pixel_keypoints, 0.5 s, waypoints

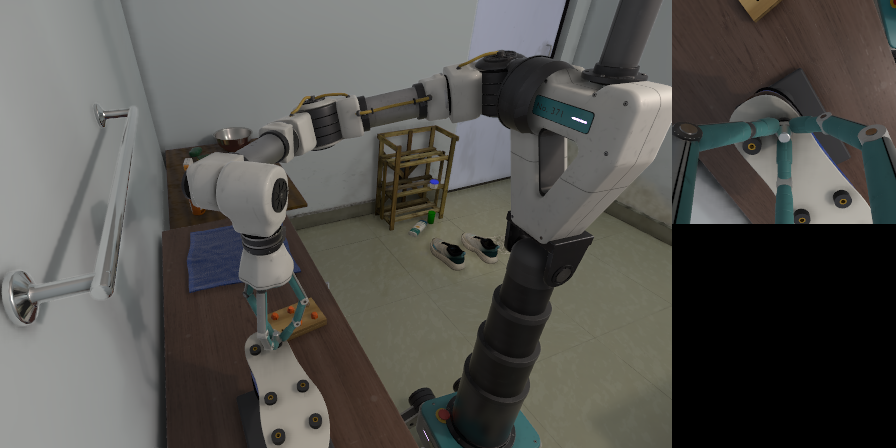R -106 201 670, 1 84 54, 80 32 -52, 10, tips 0 -11 198, 10 6 199, -10 6 199. Base. Camera 701, 0 -84 -54

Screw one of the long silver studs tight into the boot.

R433590500440660501440673499t500501500i497498499m503498499 B500500500
